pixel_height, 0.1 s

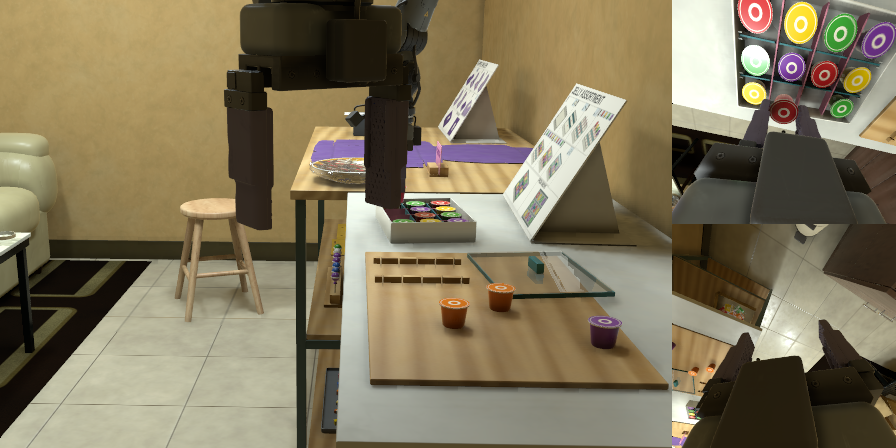R -9 110 520, 0 100 0, -80 0 -60, 94. L 120 304 1560, 1 100 0, 8 0 -100, 39. Base. Camera 389, 0 24 97, 100 -1 0

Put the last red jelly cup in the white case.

R321196279 L394185081500500500499 B500500500
